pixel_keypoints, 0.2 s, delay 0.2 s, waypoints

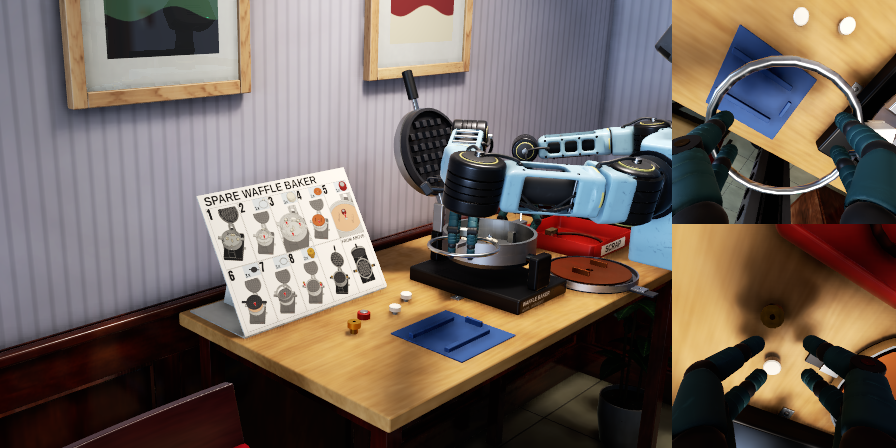R 478 20 2080, -1 96 28, 95 9 -28, 34, tips 18 -25 131, 19 25 131, -19 25 131, -19 -25 131. L 258 42 1616, -2 97 26, 22 -25 94, 93, tips 18 55 132, 19 -54 132, -19 -56 132, -19 56 131. Base. Camera 664, 1 -96 -28

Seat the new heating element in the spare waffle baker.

R676447492660513492684515493t500500500i500500500m500502500r500500500 L636423529628495533639520523t501514496i500481494m500486496r500511497 B500500500
